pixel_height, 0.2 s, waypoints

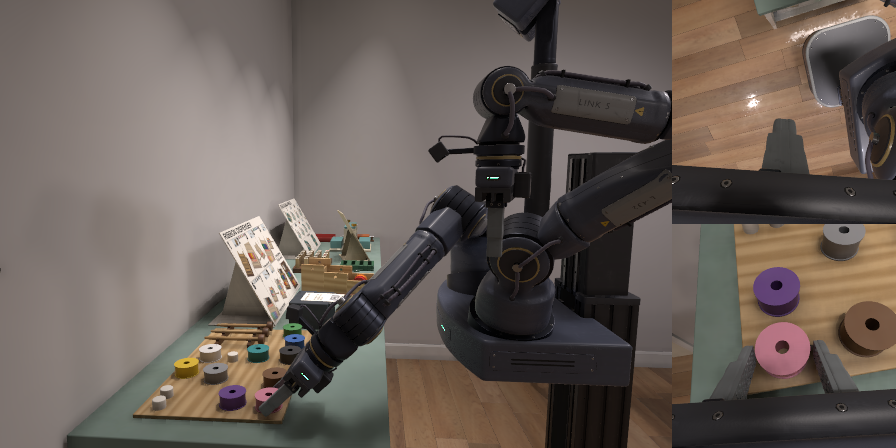R -116 419 768, -69 71 13, 18 0 98, 56. L 237 122 657, 0 100 0, 43 0 90, 0. Base. Camera 444, 0 13 99, 100 0 0

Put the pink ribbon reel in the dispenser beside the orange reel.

R272397025500500500460 L494247322500500500501 B500500500
